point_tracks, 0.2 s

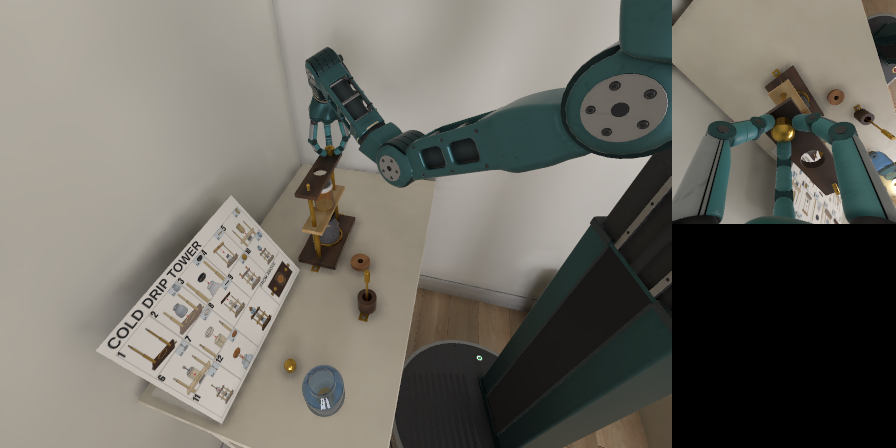R -17 -211 875, 7 72 69, 11 69 -72, 26, tips 0 -22 152, 18 10 152, -18 11 152. Base. Camera 1474, -7 -71 -70
0: (325.1, 105.1, 0.792)
1: (328.3, 143.1, 0.892)
2: (329.8, 151.5, 0.859)
3: (0.000, -0.022, 0.152)
4: (0.018, 0.010, 0.152)
5: (-0.018, 0.011, 0.152)
base: (0.000, 0.000, 0.000)

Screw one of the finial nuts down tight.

0: (325.2, 105.3, 0.792)
1: (326.9, 144.9, 0.886)
2: (331.1, 149.8, 0.865)
3: (0.000, -0.021, 0.152)
4: (0.016, 0.009, 0.153)
5: (-0.016, 0.009, 0.152)
